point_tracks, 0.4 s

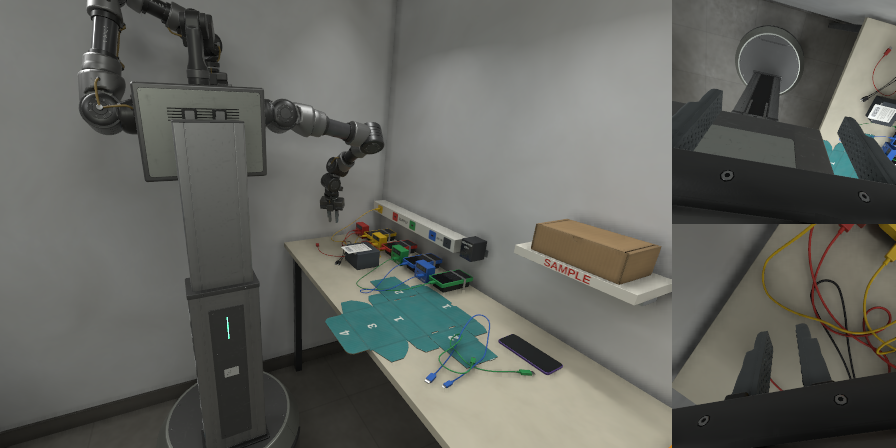R -12 -22 1692, 6 81 58, 97 10 -24, 24. L -454 -429 1264, -3 95 32, 91 -11 41, 110. Base. Camera 653, 3 -95 -32
0: (330.9, 197.9, 1.622)
1: (328.3, 218.1, 1.698)
2: (336.8, 219.0, 1.687)
10: (209.3, 71.3, 1.225)
11: (230.3, 107.2, 1.290)
12: (193.3, 106.2, 1.237)
base: (0.000, 0.000, 0.000)

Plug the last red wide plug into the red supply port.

0: (319.8, 211.3, 1.603)
1: (314.5, 231.5, 1.672)
2: (323.4, 231.4, 1.677)
10: (209.5, 71.3, 1.225)
11: (230.5, 107.2, 1.290)
12: (193.5, 106.2, 1.237)
base: (0.000, 0.000, -0.001)
